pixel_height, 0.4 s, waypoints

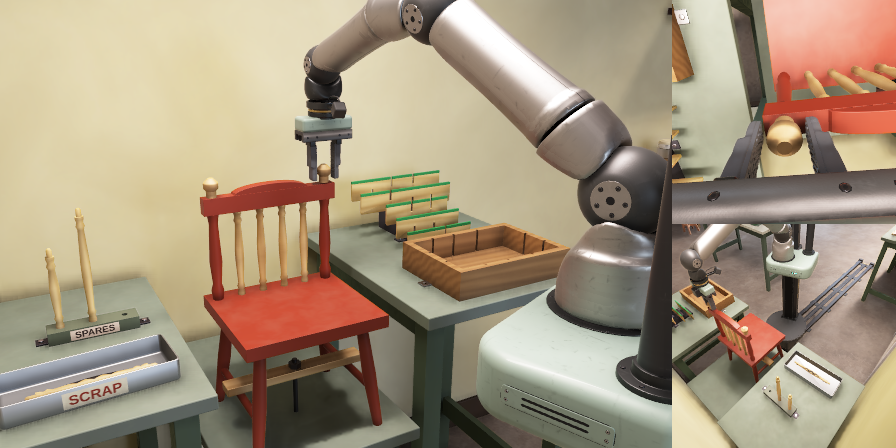R -28 304 1300, -1 100 1, -90 0 -44, 39. Base. Camera 585, 0 30 95, 100 1 0

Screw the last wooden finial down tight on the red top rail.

R323173280500398499500 B500500500
